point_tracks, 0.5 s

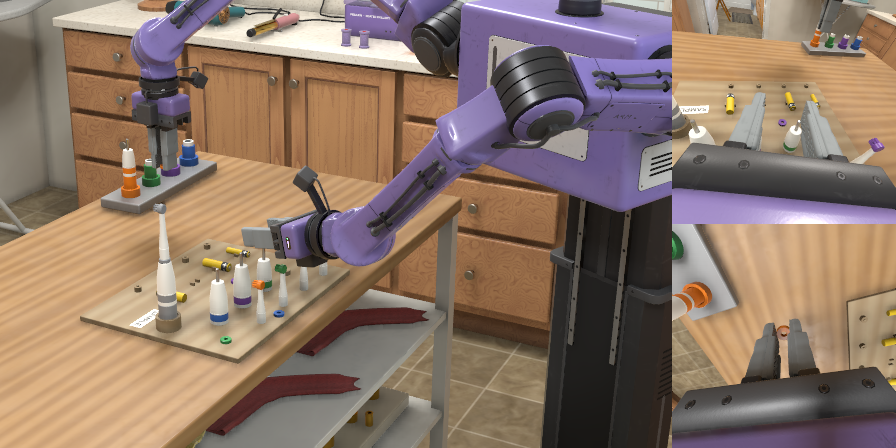R -304 -111 1929, 0 93 37, 84 20 -50, 15. L -109 12 1630, -71 -2 71, 69 -26 68, 42. Base. Camera 742, 0 -93 -37
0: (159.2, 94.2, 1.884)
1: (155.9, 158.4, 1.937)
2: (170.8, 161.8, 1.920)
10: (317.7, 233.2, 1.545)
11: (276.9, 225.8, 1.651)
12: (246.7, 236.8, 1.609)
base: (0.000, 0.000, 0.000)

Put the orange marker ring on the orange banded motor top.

0: (125.3, 61.8, 1.958)
1: (124.6, 124.4, 2.012)
2: (134.6, 127.5, 1.994)
10: (317.7, 233.3, 1.545)
11: (276.9, 225.9, 1.651)
12: (246.7, 236.9, 1.609)
